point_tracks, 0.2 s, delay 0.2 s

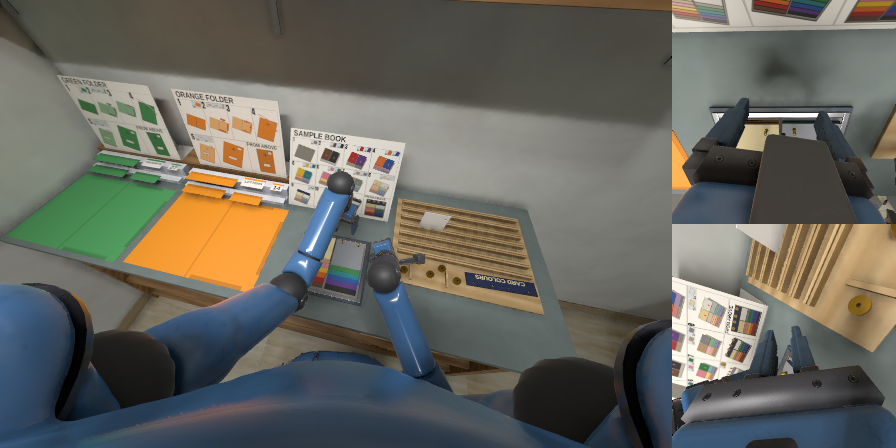R 171 73 736, 26 -23 94, 35 93 12, 22. L 17 6 820, 1 52 85, 91 35 -23, 94. Base. Camera 731, 0 -58 -81
0: (385.0, 258.9, 0.623)
1: (384.8, 239.2, 0.733)
2: (389.0, 251.0, 0.738)
10: (339.7, 205.2, 0.717)
11: (354.1, 230.0, 0.807)
12: (325.6, 219.2, 0.832)
base: (0.000, 0.000, 0.000)

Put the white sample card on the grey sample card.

0: (395.7, 226.8, 0.653)
1: (407.4, 220.2, 0.753)
2: (410.7, 232.5, 0.747)
10: (339.8, 205.2, 0.717)
11: (354.1, 230.1, 0.807)
12: (325.6, 219.2, 0.833)
